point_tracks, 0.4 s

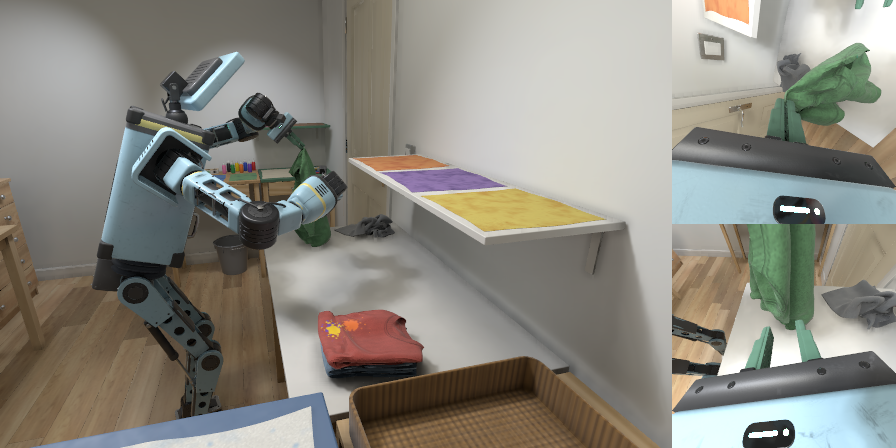R -64 -68 1371, -26 24 93, 89 -32 33, 32. L -135 -301 1459, 69 59 41, -66 75 5, 2. Base. Camera 598, -1 -95 -33
0: (325.0, 193.8, 1.259)
1: (310.5, 206.4, 1.363)
2: (323.6, 202.0, 1.380)
10: (276.0, 122.4, 1.409)
11: (297.8, 146.5, 1.459)
12: (301.7, 142.1, 1.458)
base: (0.000, 0.000, 0.000)

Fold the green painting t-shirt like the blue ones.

0: (323.7, 198.4, 1.292)
1: (308.0, 207.6, 1.396)
2: (321.4, 205.5, 1.413)
10: (276.0, 122.3, 1.409)
11: (297.7, 146.6, 1.459)
12: (301.8, 141.9, 1.458)
